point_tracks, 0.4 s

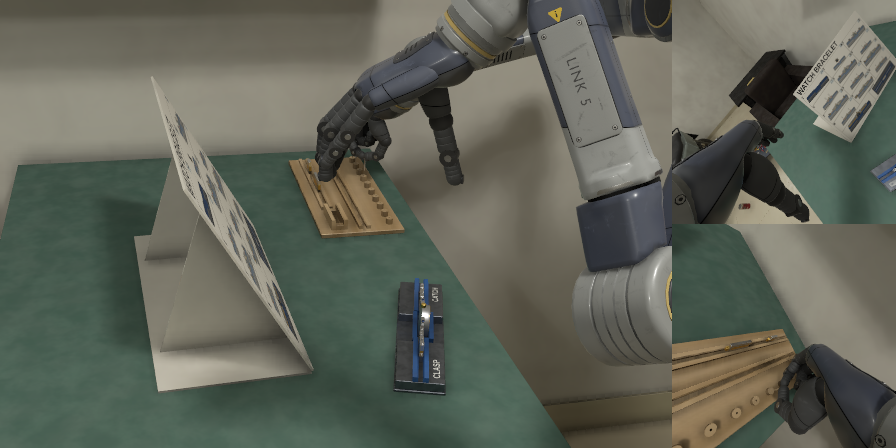R 54 -115 1676, -1 89 46, -74 -32 60, 0, tips 18 39 106, 20 52 108, 6 44 68, -10 41 60, -22 40 55. L 54 -54 877, -4 90 44, 99 10 -13, 96, tips 15 12 123, 21 -106 124, 4 -106 125, -13 -107 122, -28 -104 102. Base. Camera 676, 3 -90 -44
0: (366.4, 97.2, 1.620)
1: (368.6, 161.4, 1.670)
2: (360.3, 158.3, 1.682)
3: (0.018, 0.039, 0.106)
4: (0.020, 0.052, 0.108)
5: (0.006, 0.044, 0.068)
6: (-0.010, 0.041, 0.060)
7: (-0.022, 0.040, 0.055)
10: (400.1, 42.3, 0.824)
11: (452.7, 172.1, 0.869)
12: (331.7, 160.5, 0.884)
13: (0.015, 0.012, 0.123)
14: (0.021, -0.106, 0.124)
15: (0.004, -0.106, 0.125)
16: (-0.013, -0.107, 0.122)
17: (-0.028, -0.104, 0.102)
base: (0.000, 0.000, 0.000)

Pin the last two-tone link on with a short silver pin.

0: (371.4, 85.5, 1.556)
1: (373.7, 152.4, 1.606)
2: (364.3, 149.6, 1.616)
3: (0.019, 0.042, 0.104)
4: (0.020, 0.048, 0.106)
7: (-0.021, 0.040, 0.055)
10: (400.1, 42.2, 0.824)
11: (452.7, 172.0, 0.869)
12: (331.6, 160.4, 0.884)
